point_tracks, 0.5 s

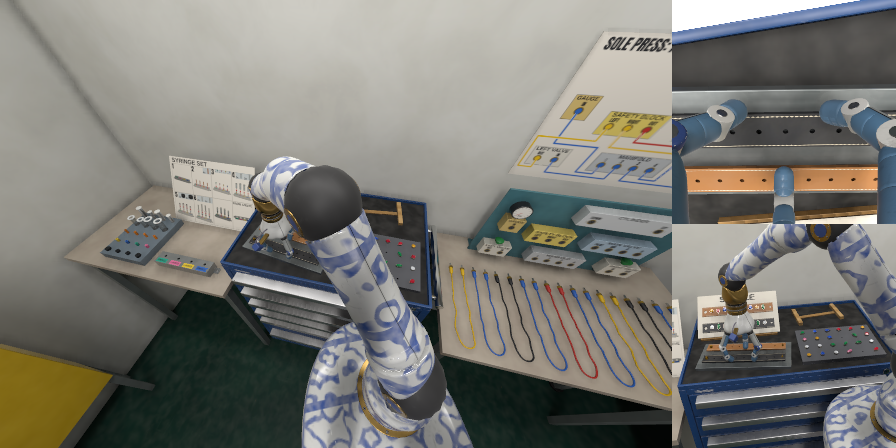R -178 77 742, 0 67 74, -62 -58 52, 67, tips 0 -40 147, 34 20 147, -39 23 147. Base. Camera 1605, 0 -67 -74
0: (274.1, 221.8, 0.653)
1: (288.1, 254.9, 0.719)
2: (275.0, 238.1, 0.765)
3: (0.000, -0.040, 0.147)
4: (0.034, 0.020, 0.147)
5: (-0.039, 0.023, 0.147)
base: (0.000, 0.000, 0.000)

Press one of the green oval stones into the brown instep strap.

0: (291.5, 212.1, 0.619)
1: (304.3, 247.4, 0.686)
2: (290.1, 231.0, 0.730)
4: (0.035, 0.020, 0.147)
5: (-0.035, 0.020, 0.147)
